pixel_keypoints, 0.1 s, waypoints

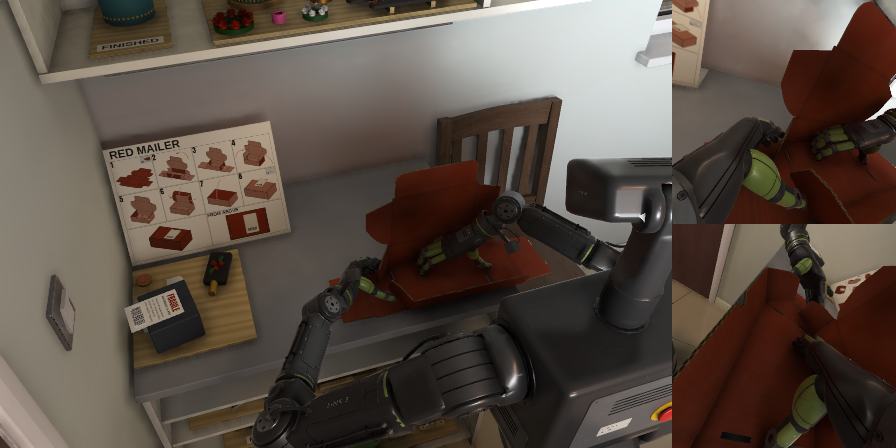R 295 121 1380, 1 73 68, -100 7 -6, 96, tips 15 -37 106, 21 129 107, 4 130 108, -12 131 104, -31 124 84. L 113 133 1307, 84 18 51, 27 69 -67, 89, tips 15 5 125, 21 -99 125, 4 -99 125, -13 -99 122, -28 -99 105. Base. Camera 1794, -3 -75 -66

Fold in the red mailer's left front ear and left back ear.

R622527508641574506595582508t500503502i499500500m503482508r500499501l500501499 L514567506563602508548554504t500500500i500502501m500500500r500500500l500500500 B500501500
